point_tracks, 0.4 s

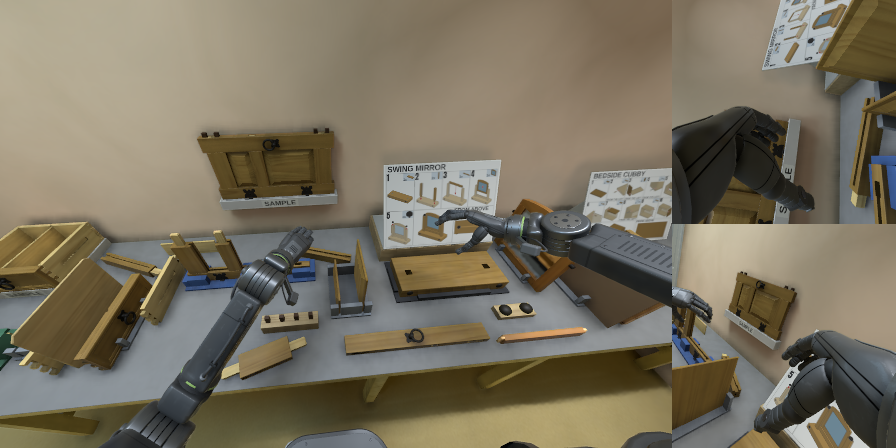R 287 31 565, -56 52 65, -46 -84 28, 71, tips 13 -2 105, 18 81 105, 3 81 105, -11 81 102, -23 80 90. L -107 68 635, -20 8 98, -68 71 -20, 74, tips 12 4 104, 18 -83 105, 3 -82 105, -11 -83 102, -24 -83 88. Base. Head -5 43. Camera 714, 0 -73 -68
0: (497.6, 208.4, 0.487)
1: (459.9, 251.0, 0.552)
2: (438.1, 220.0, 0.578)
3: (0.013, -0.002, 0.105)
4: (0.018, 0.081, 0.105)
5: (0.003, 0.081, 0.105)
6: (-0.011, 0.081, 0.102)
7: (-0.023, 0.080, 0.090)
10: (299.4, 248.4, 0.518)
11: (285.4, 259.4, 0.626)
12: (309.0, 235.1, 0.644)
13: (0.012, 0.004, 0.104)
14: (0.018, -0.083, 0.105)
15: (0.003, -0.082, 0.105)
16: (-0.011, -0.083, 0.102)
17: (-0.024, -0.083, 0.088)
base: (0.000, 0.000, 0.000)
head: (-0.091, 0.751)

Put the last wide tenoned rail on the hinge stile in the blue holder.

0: (497.6, 208.3, 0.487)
1: (460.0, 251.0, 0.552)
2: (438.1, 220.0, 0.578)
3: (0.012, -0.003, 0.105)
6: (-0.011, 0.082, 0.102)
7: (-0.024, 0.082, 0.089)
10: (284.3, 248.0, 0.497)
11: (278.1, 271.1, 0.596)
12: (295.3, 240.5, 0.625)
15: (0.003, -0.083, 0.105)
17: (-0.023, -0.083, 0.089)
